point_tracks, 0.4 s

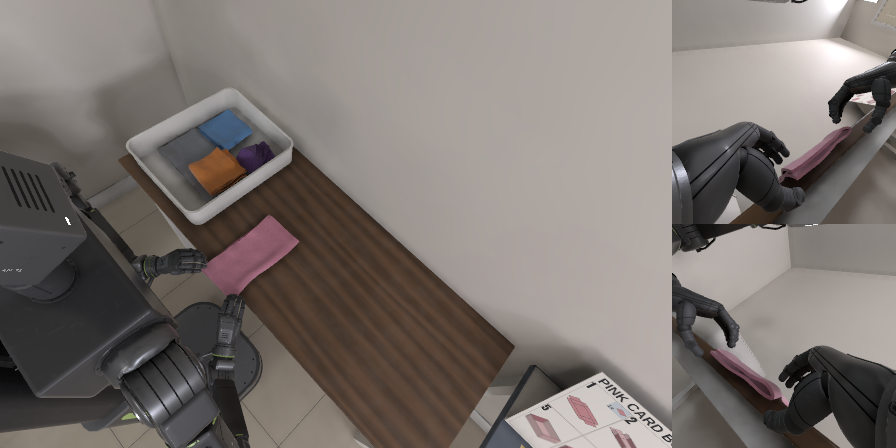R -302 231 998, 4 -57 82, 16 -81 -57, 38, tips 13 14 104, 17 65 105, 3 65 105, -11 65 102, -23 67 92. L -408 132 1033, 81 16 56, -57 42 70, 39, tips 12 -13 104, 18 -65 105, 3 -65 105, -10 -65 102, -23 -67 92. Base. Camera 1828, 13 -45 -89
0: (217.9, 337.3, 0.900)
1: (231.1, 309.0, 1.015)
2: (230.9, 295.6, 0.982)
3: (0.013, 0.014, 0.104)
4: (0.017, 0.065, 0.105)
5: (0.003, 0.065, 0.105)
6: (-0.011, 0.065, 0.102)
7: (-0.023, 0.067, 0.092)
10: (155.4, 263.2, 0.965)
11: (196.6, 270.0, 1.054)
12: (202.4, 263.5, 1.012)
13: (0.012, -0.013, 0.104)
14: (0.018, -0.065, 0.105)
15: (0.003, -0.065, 0.105)
16: (-0.010, -0.065, 0.102)
17: (-0.023, -0.067, 0.092)
base: (0.000, 0.000, 0.000)

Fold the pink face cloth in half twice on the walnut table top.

0: (220.2, 330.5, 0.910)
1: (233.0, 303.3, 1.025)
2: (232.9, 289.7, 0.992)
3: (0.013, 0.013, 0.104)
5: (0.003, 0.064, 0.105)
10: (162.3, 262.9, 0.970)
11: (202.8, 269.6, 1.059)
12: (208.8, 263.2, 1.017)
13: (0.013, -0.013, 0.104)
14: (0.018, -0.066, 0.105)
15: (0.003, -0.066, 0.105)
